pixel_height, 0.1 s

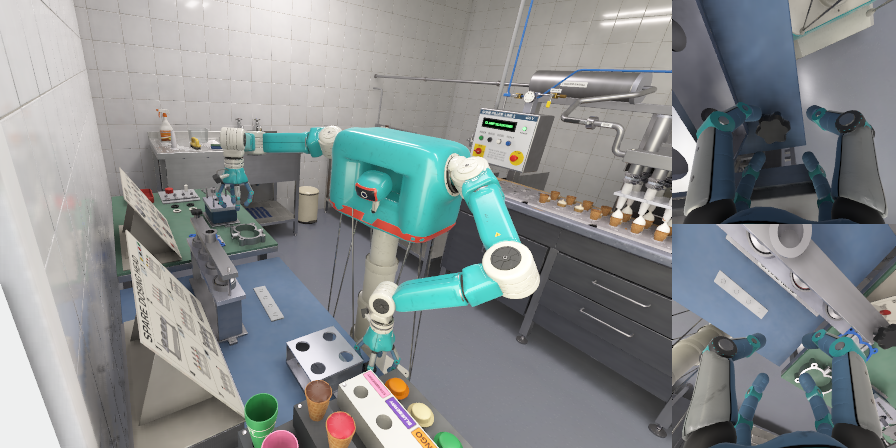R -305 406 1062, 0 100 -1, -43 1 90, 56, tips 0 -35 123, 35 0 123, 0 34 123, -34 0 123. L 165 699 691, 1 100 0, 39 0 92, 67, tips 0 41 123, 40 0 123, 0 -40 123, -40 0 123. Base. Camera 736, 3 39 92, 100 -8 0

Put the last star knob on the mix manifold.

R234203330500500500499t500500500i500500500m500500500r499500500 L374366025500500500500i500500500m500500500r500500500 B500500500
